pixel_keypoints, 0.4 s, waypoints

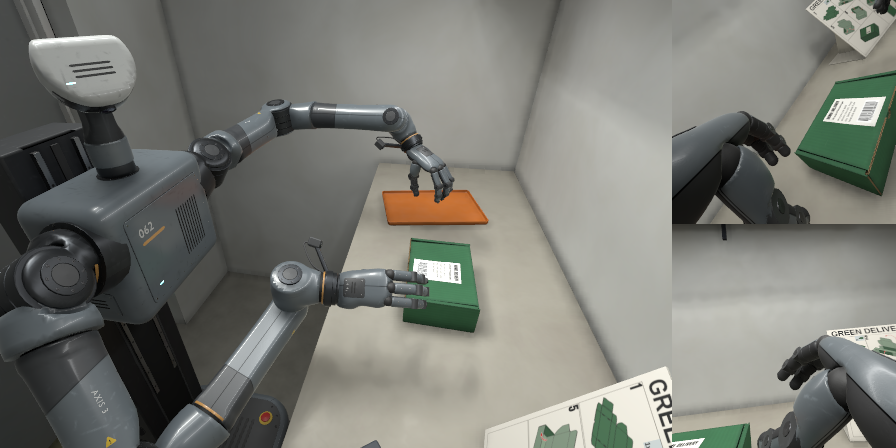R 135 120 665, 79 21 58, 61 -16 -77, 60, tips 17 8 124, 27 84 125, 6 85 125, -16 85 121. L 259 -85 972, 14 90 41, -65 -23 72, 60, tips 17 -9 123, 27 -85 125, 6 -85 125, -16 -85 121. Base. Camera 1483, -3 -85 -53

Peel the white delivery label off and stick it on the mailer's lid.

done
